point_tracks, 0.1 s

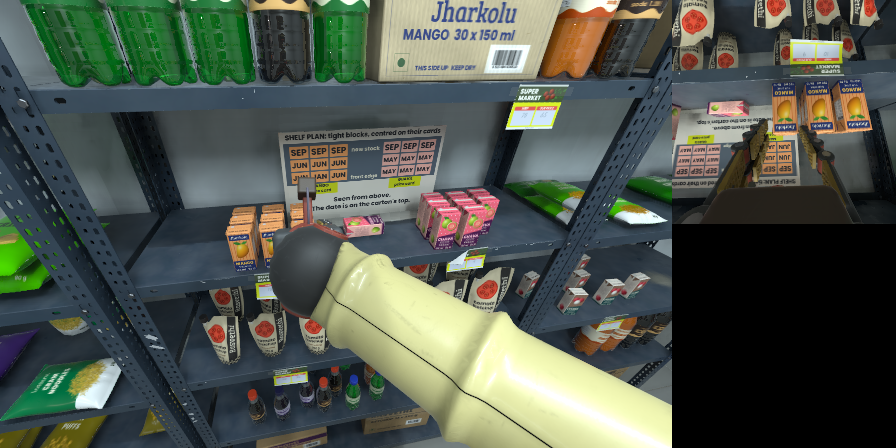R -60 18 526, -14 -9 99, -99 8 -14, 50. Base. Head -10 32. Camera 397, 0 -85 -53
0: (306.6, 242.0, 0.407)
1: (322.2, 230.5, 0.530)
2: (285.7, 233.7, 0.521)
base: (0.000, 0.000, 0.000)
head: (-0.174, 0.559)

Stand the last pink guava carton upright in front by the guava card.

0: (304.4, 232.0, 0.405)
1: (330.0, 224.4, 0.527)
2: (283.9, 225.7, 0.521)
head: (-0.176, 0.561)
